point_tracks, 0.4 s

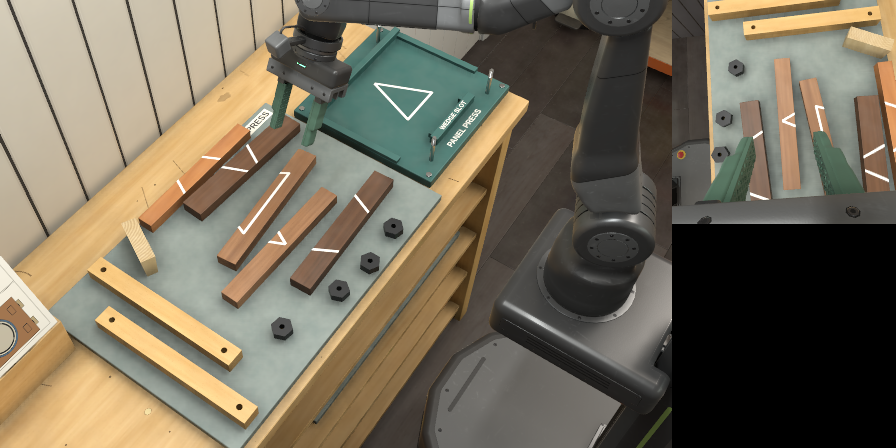R -63 -141 1219, -27 82 51, -81 -48 35, 48. Base. Camera 1175, 0 -59 -81
0: (312.7, 52.4, 1.158)
1: (310.5, 137.8, 1.207)
2: (274.1, 117.5, 1.231)
base: (0.000, 0.000, 0.000)

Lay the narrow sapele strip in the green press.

0: (313.3, 75.7, 1.195)
1: (311.2, 157.6, 1.243)
2: (275.8, 137.5, 1.267)
